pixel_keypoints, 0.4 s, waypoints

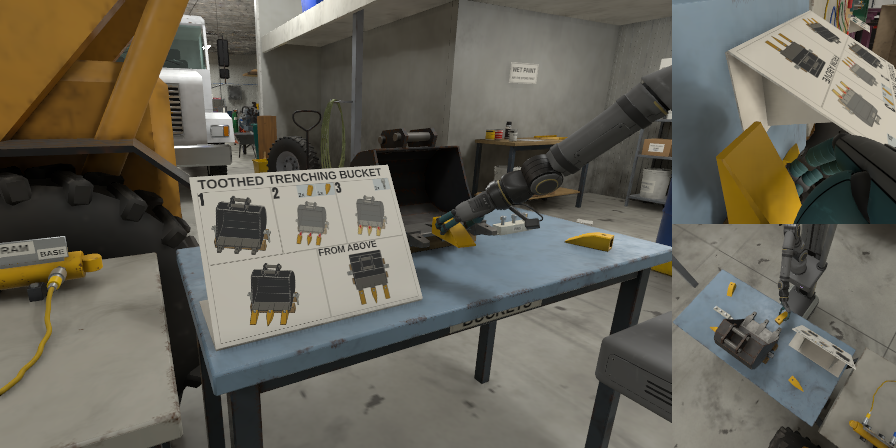R 270 11 904, -20 47 86, -96 8 -27, 39, tips 13 14 104, 18 65 105, 4 66 105. Base. Camera 378, 0 -96 -27

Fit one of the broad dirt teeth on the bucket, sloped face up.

R640502501615538497601542494t501537486i499475492m500486496 B500500500
